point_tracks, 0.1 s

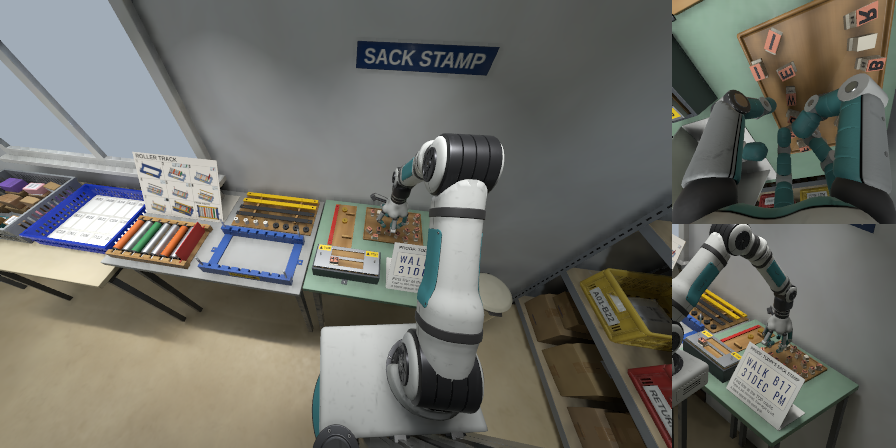R 237 2 970, -1 64 77, 99 -11 9, 27, tips 0 -28 147, 26 -9 109, 11 15 147, -10 15 147, -26 -8 108. Base. Camera 851, 0 -62 -78
0: (395.7, 203.8, 0.878)
1: (384.5, 224.1, 0.967)
2: (395.0, 222.9, 0.972)
3: (0.000, -0.028, 0.147)
4: (0.026, -0.009, 0.109)
5: (0.011, 0.015, 0.147)
6: (-0.010, 0.015, 0.147)
7: (-0.026, -0.008, 0.108)
base: (0.000, 0.000, 0.000)

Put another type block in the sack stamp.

0: (406.4, 200.3, 0.913)
1: (394.4, 218.0, 1.011)
2: (405.0, 220.3, 1.002)
3: (0.000, -0.029, 0.147)
5: (0.010, 0.015, 0.146)
6: (-0.011, 0.015, 0.147)
